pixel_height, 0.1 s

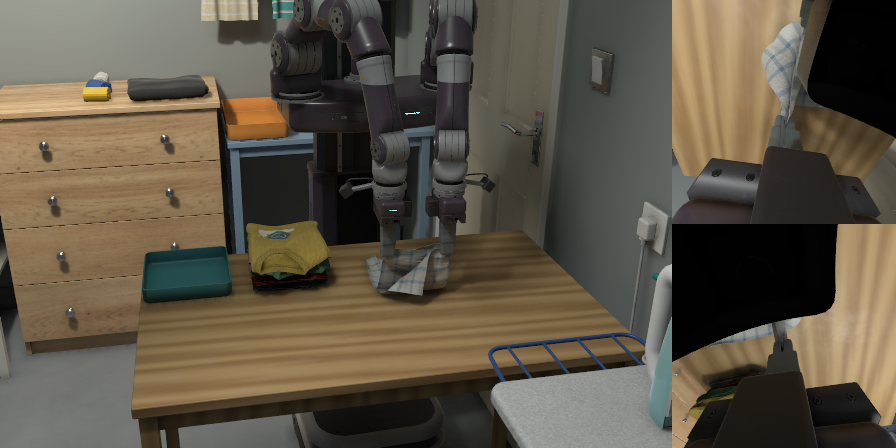R 104 681 1503, -1 100 0, 12 0 -99, 2. L 229 681 1513, 0 100 0, -13 0 99, 2. Base. Camera 792, 0 38 92, 100 1 0

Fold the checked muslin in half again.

R386247113500499500498 L445245113500500500503 B500500500
